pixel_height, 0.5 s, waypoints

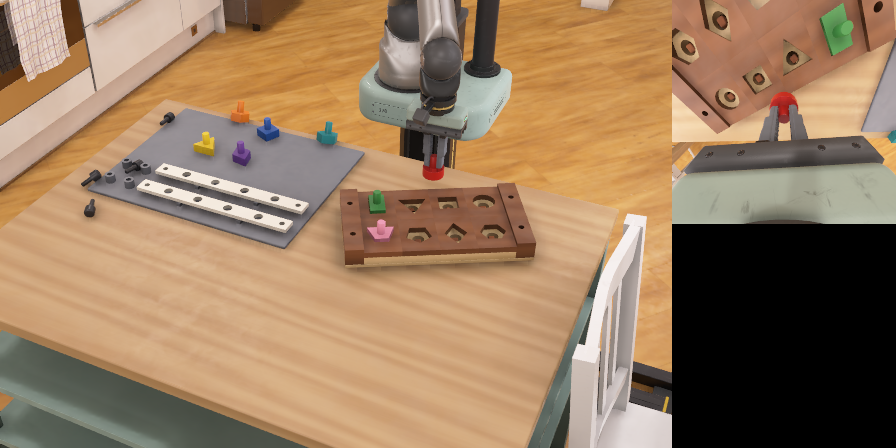R 183 989 1523, -1 100 0, -93 -1 37, 14. Camera 1098, -1 60 80, 100 1 0

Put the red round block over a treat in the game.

R480177092500480499486
